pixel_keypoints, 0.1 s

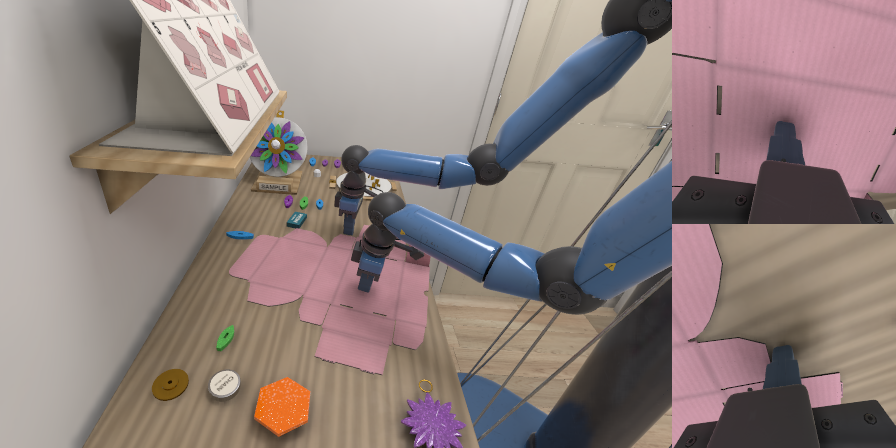R 38 18 1046, -6 83 56, 26 -53 81, 0. L 68 145 839, -14 76 63, 27 -58 77, 0. Base. Camera 576, 7 -85 -53

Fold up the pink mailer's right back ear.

R514458498510514494511507501 L538544508528592507527601507 B500500500
